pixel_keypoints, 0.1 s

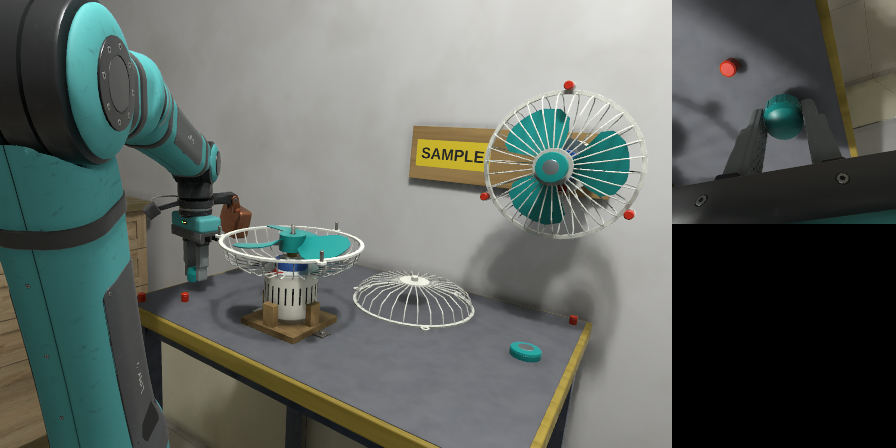R -286 98 923, -6 98 20, -74 -17 65, 32. Camera 1185, 6 -98 -20

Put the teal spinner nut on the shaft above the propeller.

R367444474375537480359530469
